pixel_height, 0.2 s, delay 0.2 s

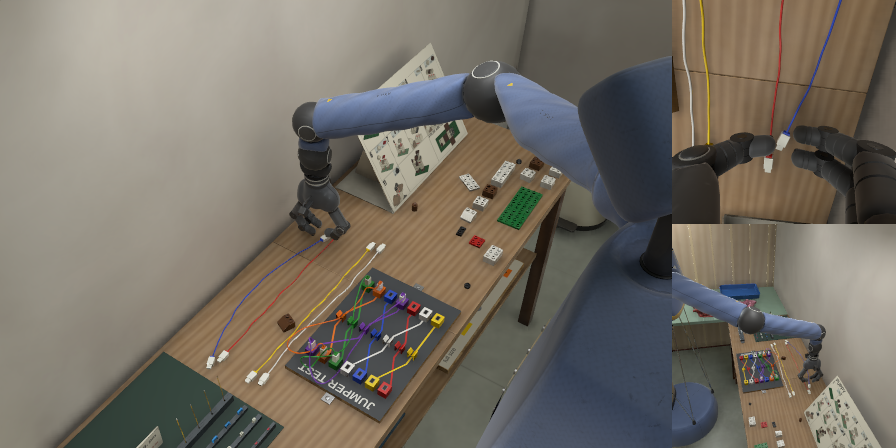R -48 1408 1431, 4 100 3, -85 2 52, 19, tips 0 -21 159, 15 20 160, -15 20 160. Base. Camera 1445, -1 69 72, 100 1 0

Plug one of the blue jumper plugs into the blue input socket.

R320239008500499500499t500500500i500500500m500500500 B500500500
